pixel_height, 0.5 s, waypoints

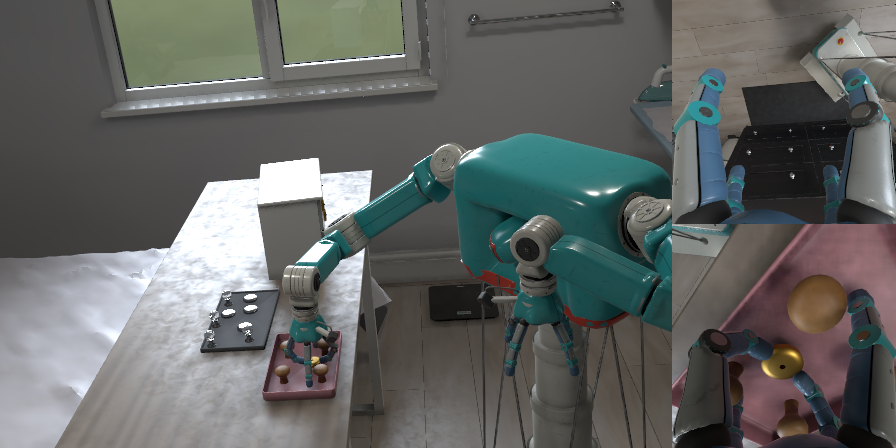R -165 1049 1574, 0 100 1, -100 0 7, 30, tips 0 -22 111, 76 0 122, 0 21 111, -75 0 122. L 267 817 1195, 2 100 -1, -58 2 82, 126, tips 0 73 123, 73 0 123, 0 -73 123, -73 0 123. Base. Camera 1065, -4 41 91, 99 11 0

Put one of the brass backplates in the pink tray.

R312365007500500500485t500513492i500500500m500480487r500500500 L539351249 B500500500
